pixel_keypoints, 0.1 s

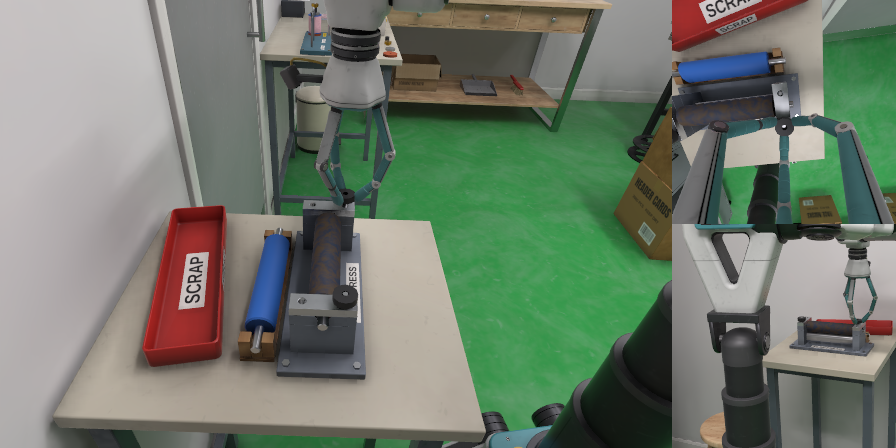R 16 -46 643, -3 80 60, 61 -46 65, 22, tips 0 -18 198, 16 9 199, -14 9 198. Camera 468, 3 -80 -60

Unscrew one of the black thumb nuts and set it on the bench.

R514334492503452501515442485t500518494i474485489m526489489
